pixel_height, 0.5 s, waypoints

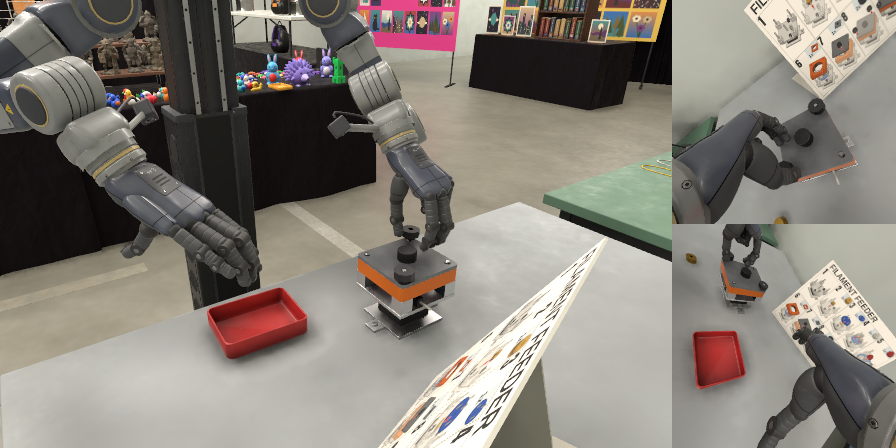R -177 305 502, 0 100 0, 97 0 -24, 96, tips 15 -36 106, 21 130 107, 4 131 108, -13 131 105, -30 124 85. L 124 342 668, 0 100 0, -66 0 75, 42, tips 17 -16 125, 24 -72 125, 7 -73 125, -10 -40 66, -22 -39 59. Base. Camera 472, 0 44 90, 100 0 0

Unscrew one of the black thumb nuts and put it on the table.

R190269167t500500500i500500500m500500500r500500500l500501498 L434231130500500500491t497492498r500500500l500500500 B500500500
